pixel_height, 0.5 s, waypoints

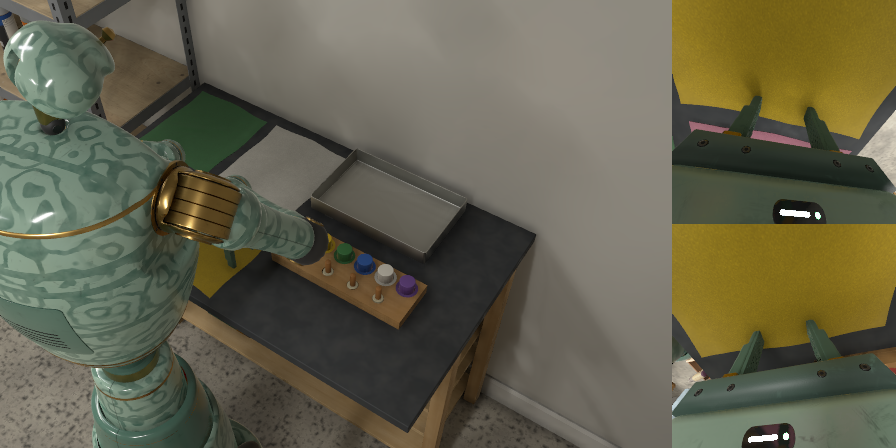R -231 1398 1147, 1 100 0, 56 0 83, 60. L -397 1397 1263, 0 100 -1, -57 -1 -82, 60. Base. Camera 1413, 0 75 66, 100 0 0

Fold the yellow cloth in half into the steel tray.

R241254010 L179219010 B500500500
